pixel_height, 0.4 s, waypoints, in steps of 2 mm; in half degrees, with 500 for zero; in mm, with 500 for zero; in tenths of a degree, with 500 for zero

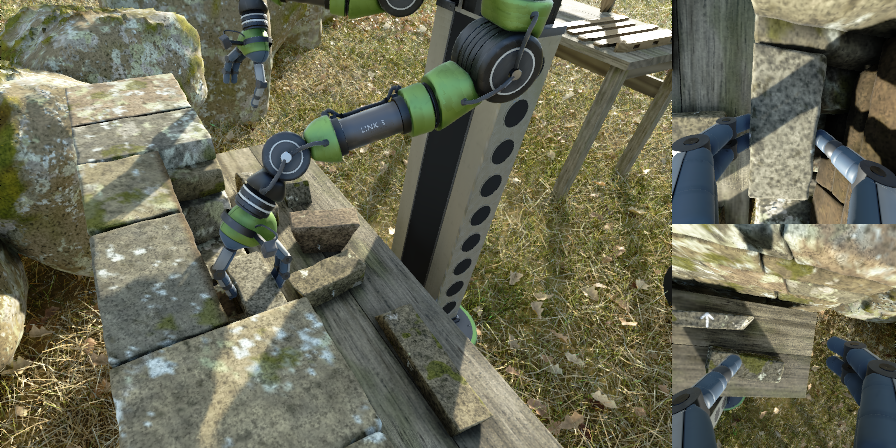R -208 460 1031, -31 95 -2, -64 -19 74, 94, tips 0 -56 145, 12 55 147, -12 54 147. L -112 575 500, 3 98 -17, -88 -5 -48, 63, tips 0 40 145, 12 -40 147, -12 -40 147. Base. Camera 1389, 3 65 76, 100 -5 0

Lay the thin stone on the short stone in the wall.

R242088464500500500499i500500500m500501500 L254282408500500500504t500503500i500498500m500498500 B499500500
